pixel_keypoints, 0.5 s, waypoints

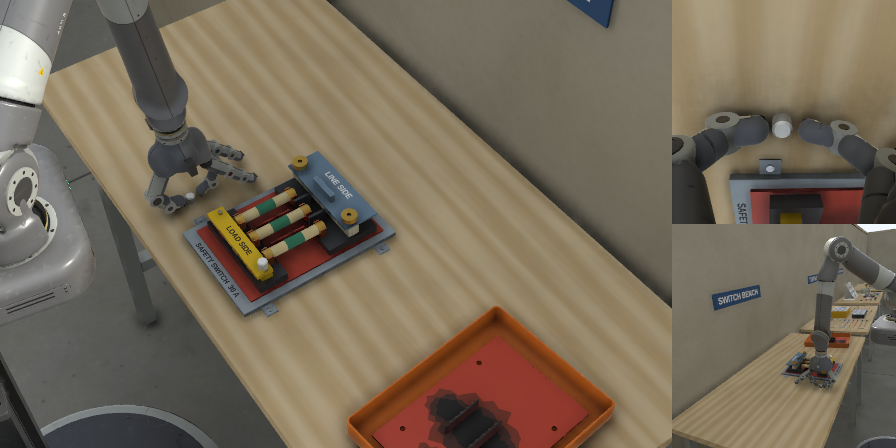R -278 -50 1948, 8 63 77, 83 -47 30, 25, tips 0 -25 158, 30 124 157, 0 23 160, -30 118 163. Base. Camera 2293, -4 -66 -75

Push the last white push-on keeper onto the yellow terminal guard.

R343397501351464503361457499t500506498i500500500m500489497r500507493 B500500500
